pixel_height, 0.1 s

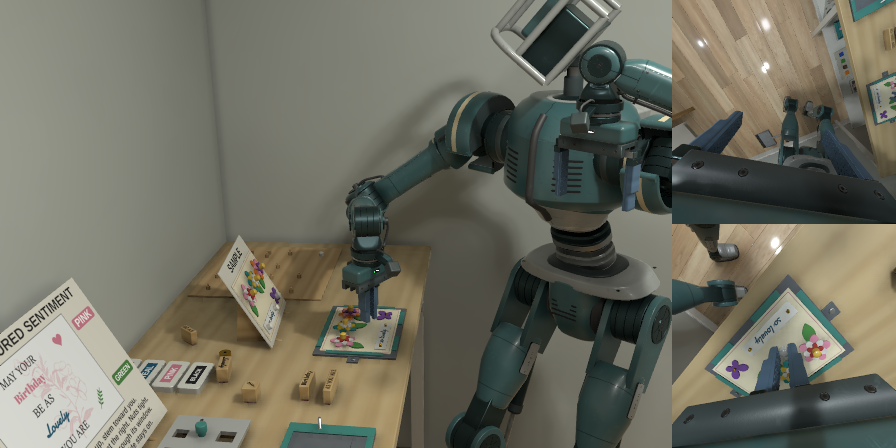R 40 724 1511, -1 100 2, -67 1 -74, 12. L 395 382 1203, 0 100 0, -65 0 76, 110. Base. Camera 790, -1 33 95, 100 4 0

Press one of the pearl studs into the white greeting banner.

R376324057500498500488 L593194408
